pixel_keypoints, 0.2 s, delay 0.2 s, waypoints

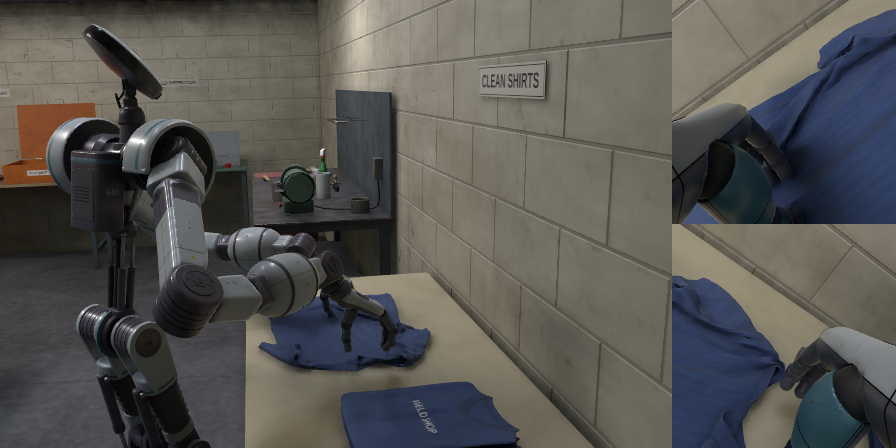R 84 325 1734, 3 98 21, 99 -6 12, 79, tips 22 7 154, 30 106 155, 6 107 154. L 8 295 2156, 3 98 22, -99 6 -13, 32, tips 22 -32 153, 29 -84 154, 6 -86 154. Base. Camera 774, -3 -98 -22

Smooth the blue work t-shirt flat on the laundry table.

R510609510495673511528668510t500501500i500502500m500501500 L500579500t500500501i500501500m500499499 B500500500
